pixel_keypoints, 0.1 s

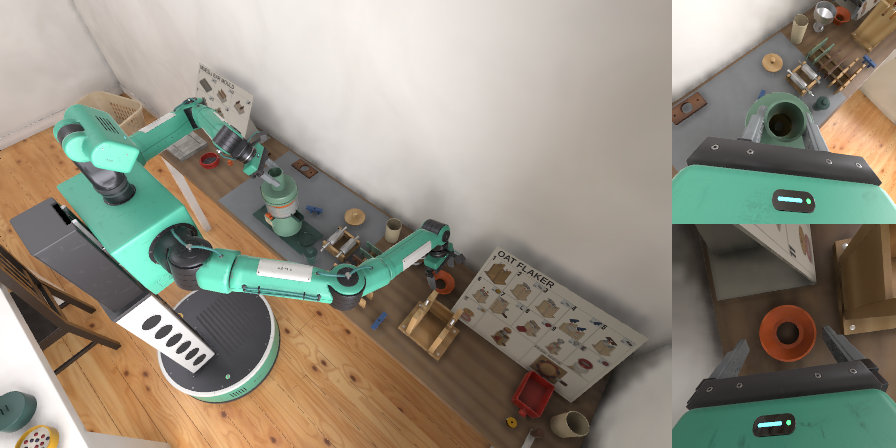R 376 181 1205, 29 75 60, -66 61 -44, 110. L -203 -163 1184, 64 48 59, -7 81 -58, 50. Base. Camera 1158, -1 -58 -81

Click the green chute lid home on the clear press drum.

R600539500 L415399504440440506443421501 B500500500
